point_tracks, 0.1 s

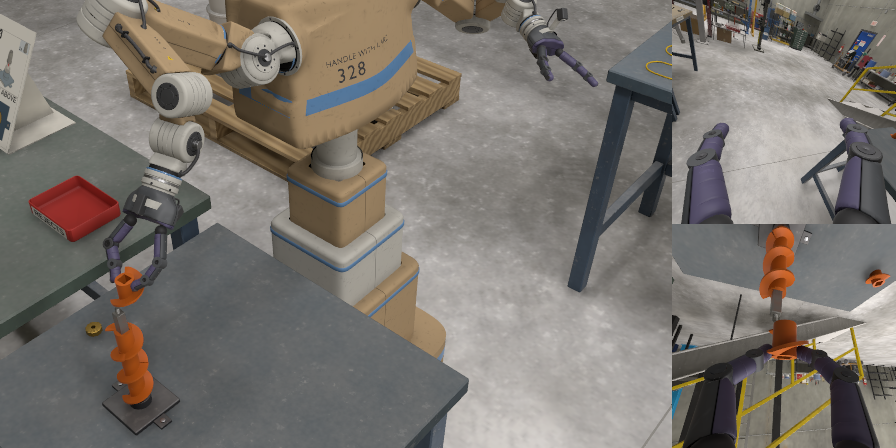R -330 86 1261, -33 94 -6, 89 29 -36, 23, tips 0 -19 145, 0 20 146. L 511 -316 1743, 37 78 -50, -82 2 -58, 126, tips 0 75 146, 0 -74 147. Base. Camera 1162, -1 -77 -63
0: (151.4, 205.7, 1.269)
1: (114.8, 273.3, 1.269)
2: (136.4, 281.7, 1.254)
3: (0.000, -0.019, 0.145)
4: (0.000, 0.020, 0.146)
10: (542.4, 40.7, 1.803)
11: (547.7, 74.6, 1.700)
12: (591.1, 80.5, 1.785)
13: (0.000, 0.075, 0.146)
14: (0.000, -0.074, 0.147)
base: (0.000, 0.000, 0.000)

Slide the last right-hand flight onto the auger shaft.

0: (141.9, 211.0, 1.262)
1: (105.8, 278.6, 1.262)
2: (119.0, 284.9, 1.251)
3: (0.000, 0.003, 0.134)
4: (0.000, -0.013, 0.129)
10: (542.2, 40.8, 1.802)
11: (547.6, 74.7, 1.700)
12: (591.0, 80.6, 1.784)
